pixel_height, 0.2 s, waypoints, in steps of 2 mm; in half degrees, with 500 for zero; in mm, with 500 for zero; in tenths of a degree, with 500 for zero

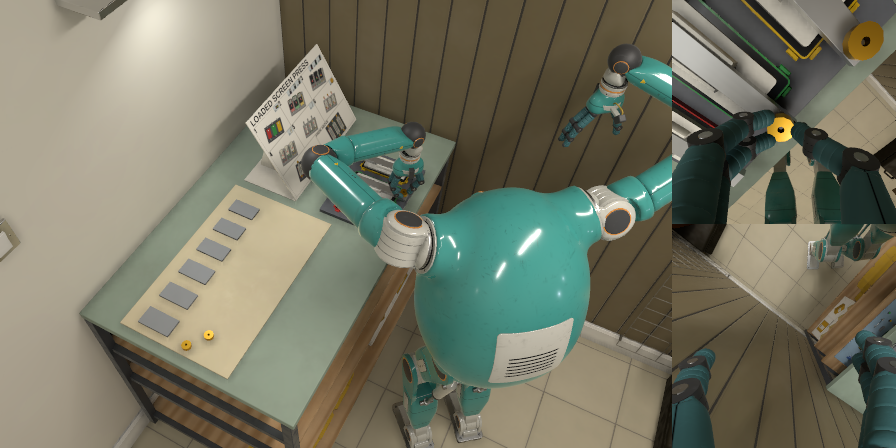R 666 1109 1167, 0 100 0, -97 0 -23, 126, tips 0 -75 146, 12 74 147, -12 74 147. L 214 1402 1228, 0 100 1, 98 0 18, 13, tips 0 15 145, 12 -17 147, -12 -15 146. Base. Camera 2262, 0 79 62, 100 0 0

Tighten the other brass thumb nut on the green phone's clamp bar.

R590133577 L403190430500547500487t500478489i500519492m500517492 B500500500
